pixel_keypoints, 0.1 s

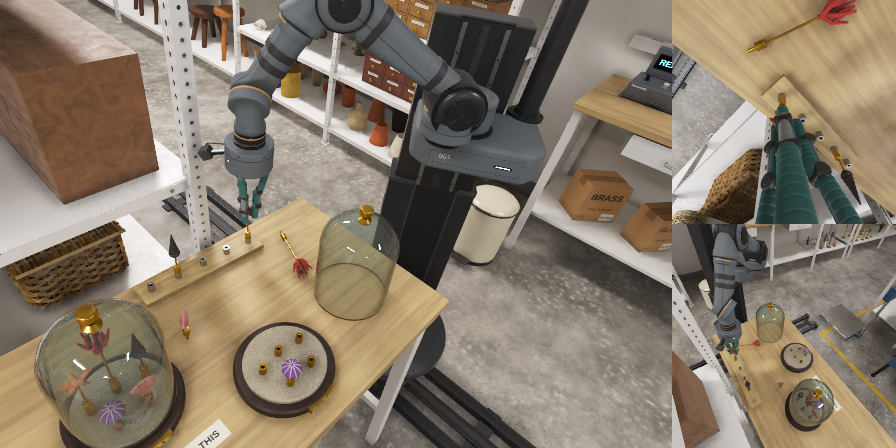R -206 -25 991, -16 72 68, 69 57 -45, 16. Base. Camera 759, 12 -75 -65

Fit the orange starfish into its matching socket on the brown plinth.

R413412489408470489415480492 B500500500
